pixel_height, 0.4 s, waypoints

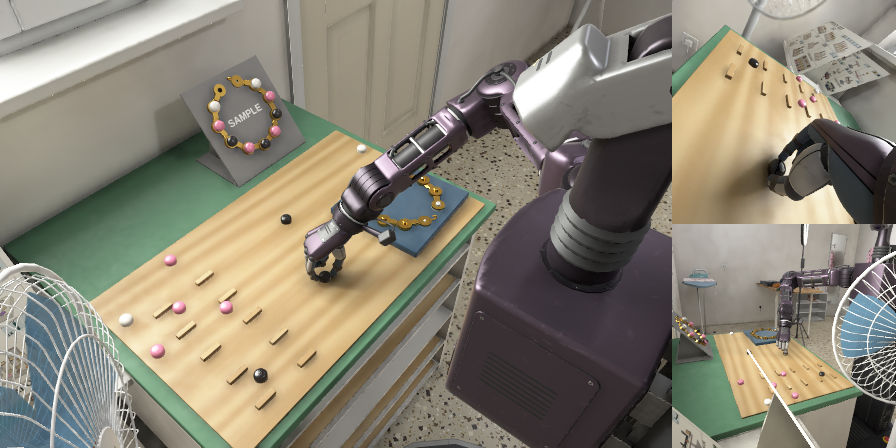R -24 775 632, 0 100 0, -94 0 -34, 11, tips 13 23 104, 13 56 105, 6 36 62, -8 34 55, -18 32 50. Base. Camera 793, 0 71 70, 100 0 0

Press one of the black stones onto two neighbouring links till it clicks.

R324273018500500500489t501509498i502490497m500500498r500500498l501501498 B500500500
